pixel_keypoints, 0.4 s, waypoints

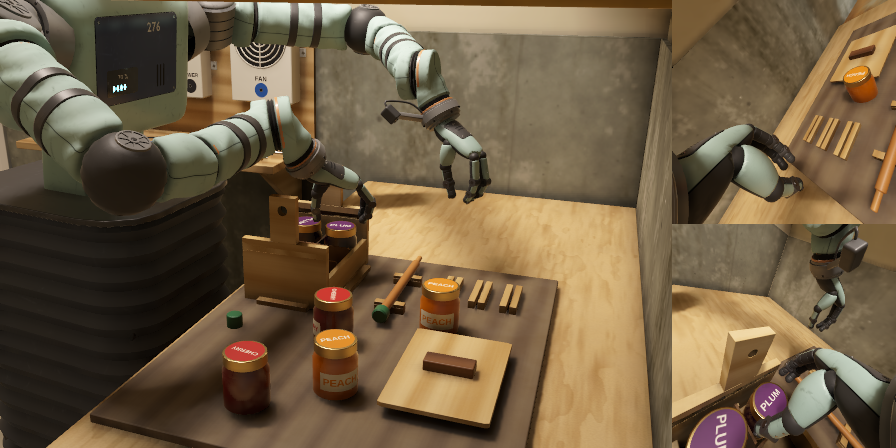R 6 -15 1141, -1 77 63, 100 -2 5, 59, tips 13 3 105, 20 75 105, 6 75 106. L 198 -48 1130, 0 94 33, -76 -21 61, 18, tips 12 -23 105, 20 -54 106, 6 -54 105. Base. Camera 1272, 0 -94 -33

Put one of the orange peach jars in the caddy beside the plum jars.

R511389358483507355536506353t500500500i500500500m500500500 L628341500614451498633457501t500500499i500500499m500500500 B500500500
